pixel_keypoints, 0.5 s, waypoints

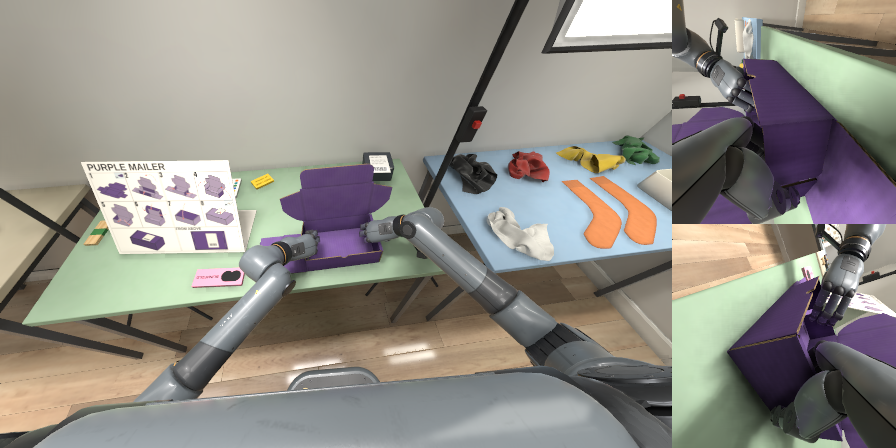R 126 45 776, -5 13 99, -99 8 -6, 6, tips 17 36 123, 24 57 124, 6 59 124, -14 59 121. L -105 62 734, -15 -17 97, -98 15 -12, 17, tips 16 -29 123, 25 -62 125, 6 -63 125, -14 -63 121. Base. Head -4 52. Camera 661, 0 -62 -79

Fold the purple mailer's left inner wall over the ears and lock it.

R544514509538519507534519508t499507498i500495499m500499500r500497499 L463530441455519450472515454t500511500i501488500m500488500r499488500 B500500500
